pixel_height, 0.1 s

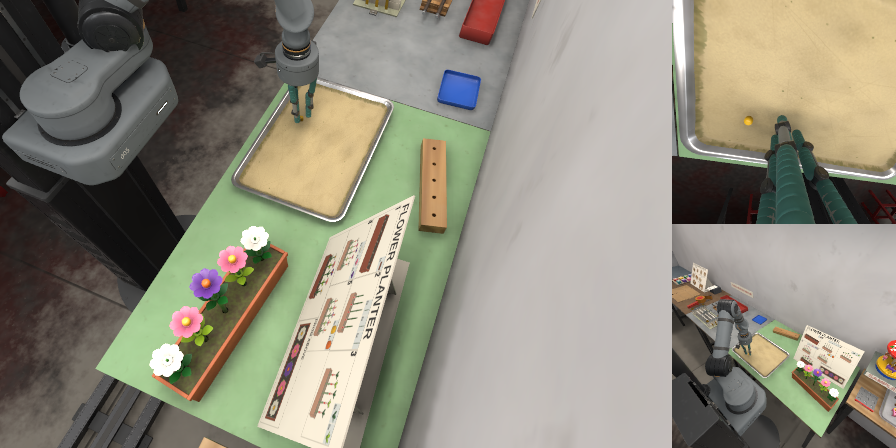R -71 841 799, 0 100 0, 58 0 -82, 26. Base. Camera 871, 3 88 48, 100 -3 0

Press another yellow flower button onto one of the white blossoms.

R300114022500500500500 B500500500
